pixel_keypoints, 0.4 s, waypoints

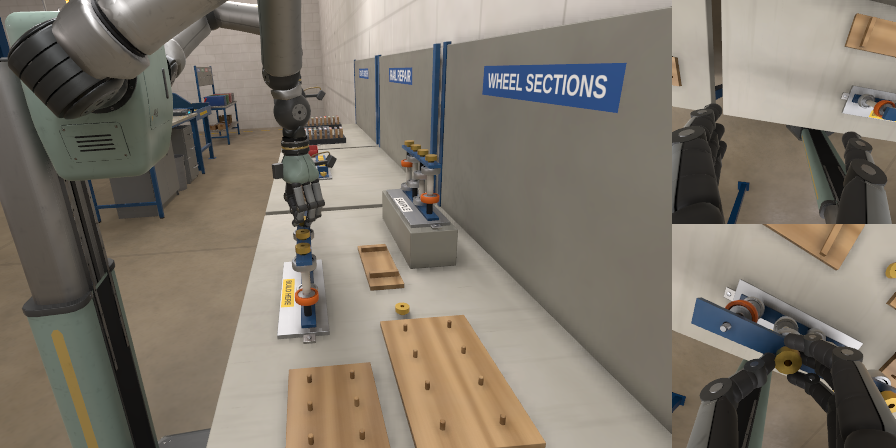R -77 -15 951, 6 94 35, 58 25 -77, 22, tips 0 -17 143, 23 10 143, 0 23 147, -23 10 143. L -118 -252 1234, 5 94 35, 18 33 -93, 126, tips 0 76 145, 23 -74 147, 0 -74 147, -23 -74 147. Base. Camera 488, -5 -94 -35

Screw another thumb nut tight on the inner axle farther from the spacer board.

R461411497468486492464492501t500512495i500501501m500486496r500501501 L456307499462376499457366499 B500500500
